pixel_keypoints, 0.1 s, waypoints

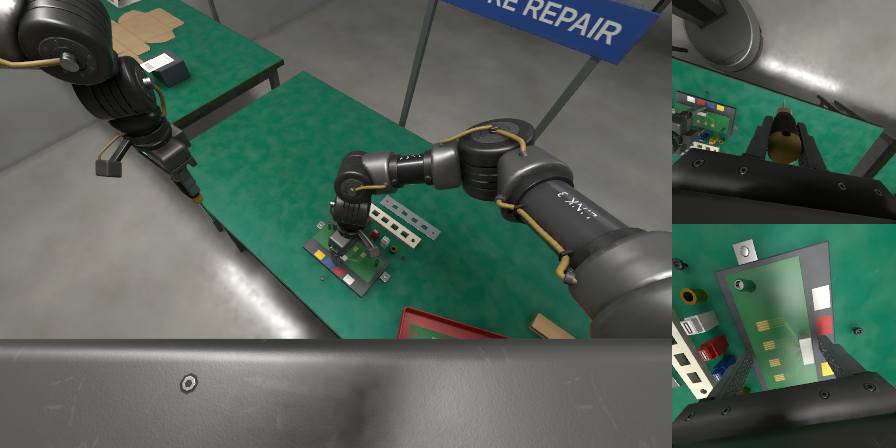R 35 69 783, 0 50 86, -67 64 -37, 91. L -301 -80 569, 0 50 86, -80 -51 30, 32. Base. Head 0 60. Camera 1528, 0 -50 -87

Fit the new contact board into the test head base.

R514496475524511476500550480 L317371499347435491354442508 B500500500 E503499
